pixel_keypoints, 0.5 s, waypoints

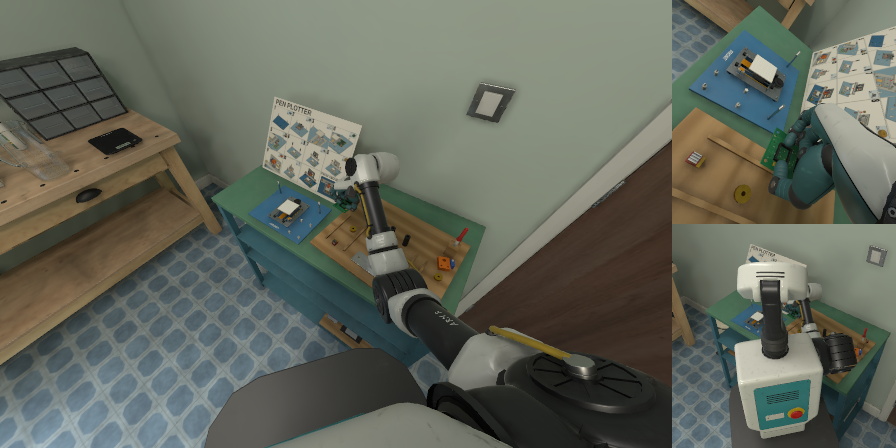R 27 -58 776, 0 66 75, -76 -49 42, 10, tips 17 29 106, 18 64 108, 6 45 63, -10 42 56, -22 42 51. Base. Head -15 48. Camera 655, 1 -65 -76

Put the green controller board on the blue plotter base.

R499428505502473507498469503t500509496i501491496m500500501r500500500l500500500 B500500500
